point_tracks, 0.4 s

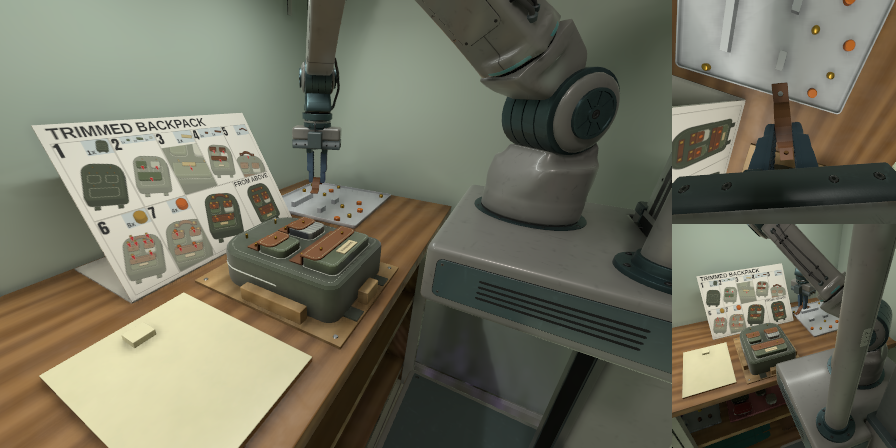R -47 -117 759, -3 91 41, 100 6 -7, 18. Base. Camera 324, 3 -92 -40
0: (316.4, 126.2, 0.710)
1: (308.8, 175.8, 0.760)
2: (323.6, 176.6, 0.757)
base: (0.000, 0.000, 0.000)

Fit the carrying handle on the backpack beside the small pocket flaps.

0: (293.9, 124.4, 0.623)
1: (289.6, 180.4, 0.675)
2: (301.3, 181.7, 0.668)
